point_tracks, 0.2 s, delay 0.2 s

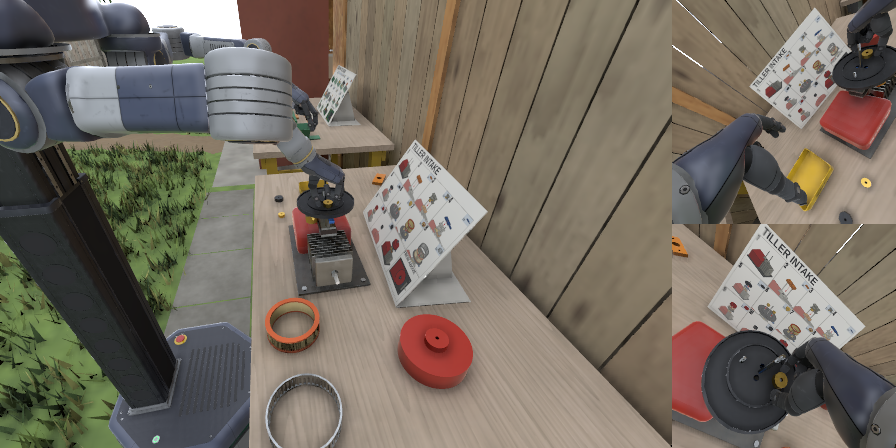R -22 -58 774, -2 83 56, 98 -10 18, 16, tips 15 25 124, 15 69 125, 6 43 71, -10 40 64, -22 39 57. L -129 -323 981, -1 83 56, -98 -14 18, 94, tips 15 7 124, 24 -102 125, 6 -101 125, -10 -40 66, -21 -39 59. Base. Camera 606, 1 -83 -56
0: (326.8, 156.4, 0.706)
1: (319.6, 201.1, 0.771)
2: (333.3, 199.9, 0.777)
3: (0.015, 0.025, 0.124)
4: (0.015, 0.069, 0.125)
5: (0.006, 0.043, 0.071)
6: (-0.010, 0.040, 0.064)
7: (-0.022, 0.039, 0.057)
10: (293.3, 84.7, 0.913)
11: (279.3, 123.2, 0.991)
12: (312.4, 125.8, 0.971)
13: (0.015, 0.007, 0.124)
14: (0.024, -0.102, 0.125)
15: (0.006, -0.101, 0.125)
16: (-0.010, -0.040, 0.066)
17: (-0.021, -0.039, 0.059)
base: (0.000, 0.000, 0.000)

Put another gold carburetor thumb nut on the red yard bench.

0: (326.3, 156.2, 0.708)
1: (322.1, 198.7, 0.782)
2: (330.6, 202.1, 0.768)
3: (0.015, 0.031, 0.125)
4: (0.015, 0.065, 0.125)
5: (0.006, 0.043, 0.074)
6: (-0.010, 0.040, 0.065)
7: (-0.022, 0.039, 0.059)
10: (293.3, 84.8, 0.914)
11: (279.4, 123.2, 0.992)
12: (312.3, 125.9, 0.972)
13: (0.015, 0.008, 0.125)
